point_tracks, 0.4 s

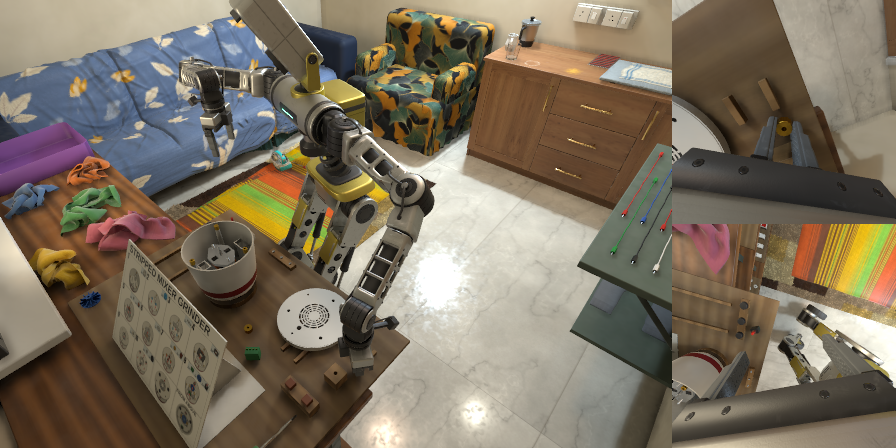R -366 -260 1270, 3 75 67, 24 -65 72, 102. L 54 346 953, 4 75 66, 15 65 -75, 21. Base. Camera 927, -3 -75 -67
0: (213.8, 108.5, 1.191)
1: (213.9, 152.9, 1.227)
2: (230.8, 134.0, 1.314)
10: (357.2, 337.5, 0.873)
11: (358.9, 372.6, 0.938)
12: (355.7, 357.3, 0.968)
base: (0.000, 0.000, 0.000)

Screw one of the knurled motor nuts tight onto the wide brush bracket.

0: (213.8, 108.4, 1.191)
1: (213.9, 152.8, 1.227)
2: (230.8, 134.0, 1.314)
10: (344.8, 314.7, 0.848)
11: (347.3, 348.0, 0.921)
12: (344.2, 341.0, 0.935)
